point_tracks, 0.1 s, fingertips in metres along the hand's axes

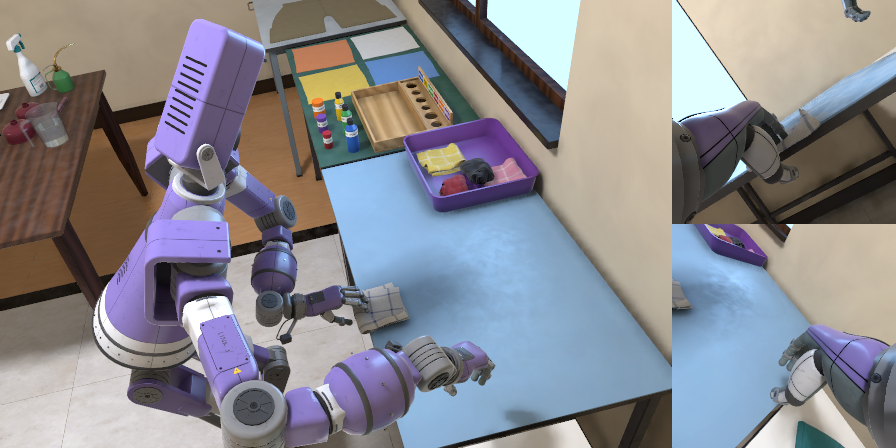R 244 306 1096, 16 73 67, 74 -53 40, 37, tips 15 21 124, 21 73 125, 4 73 125, -13 73 122. L 51 230 1430, 73 42 54, -66 65 38, 45, tips 15 -17 124, 21 -77 125, 4 -77 125, -13 -77 122. Base. Camera 1876, -13 -74 -66
0: (460.1, 344.2, 1.016)
1: (451.0, 389.6, 1.085)
2: (470.0, 370.8, 1.108)
3 thumb: (0.015, 0.021, 0.124)
4 index: (0.021, 0.073, 0.125)
5 middle: (0.004, 0.073, 0.125)
6 ring: (-0.013, 0.073, 0.122)
10: (319.9, 297.4, 1.365)
11: (346.6, 321.3, 1.442)
12: (363.8, 306.2, 1.417)
13 thumb: (0.015, -0.017, 0.124)
14 index: (0.021, -0.077, 0.125)
15 middle: (0.004, -0.077, 0.125)
16 ring: (-0.013, -0.077, 0.122)
base: (0.000, 0.000, 0.000)

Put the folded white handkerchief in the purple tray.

0: (460.0, 344.4, 1.016)
1: (450.9, 389.7, 1.085)
2: (470.0, 371.0, 1.107)
10: (319.2, 299.6, 1.370)
11: (347.8, 322.1, 1.445)
12: (363.3, 307.7, 1.420)
13 thumb: (0.015, -0.022, 0.124)
14 index: (0.021, -0.074, 0.125)
15 middle: (0.004, -0.076, 0.125)
16 ring: (-0.013, -0.072, 0.122)
